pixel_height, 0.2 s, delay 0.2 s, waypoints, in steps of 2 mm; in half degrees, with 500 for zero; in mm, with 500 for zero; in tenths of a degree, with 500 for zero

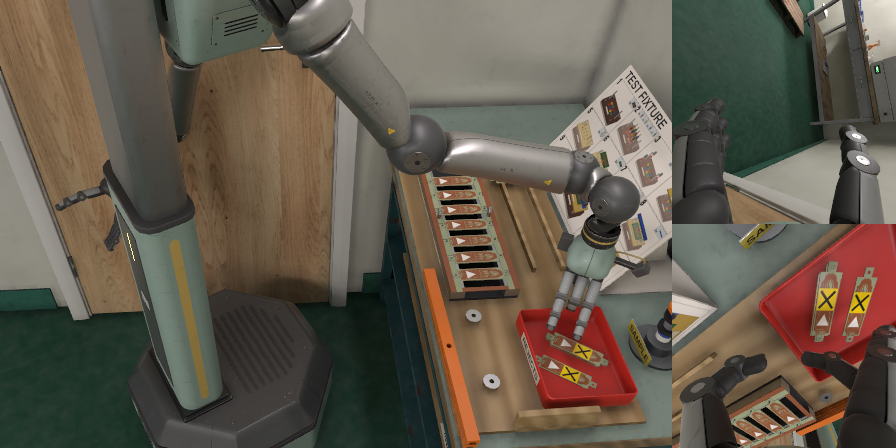R 471 984 794, -2 100 -5, -43 -6 -90, 35, tips 0 -27 128, 23 99 133, 0 26 131, -23 97 134. L -564 1190 1150, -64 47 -60, -63 -77 7, 126, tips 0 76 145, 23 -74 147, 0 -74 147, -23 -74 147. Base. Camera 1845, 2 71 70, 100 -3 0

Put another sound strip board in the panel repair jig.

R553248429501490500501t500500500i500503497m500500500r500507495 L086223328500500500500 B500500500
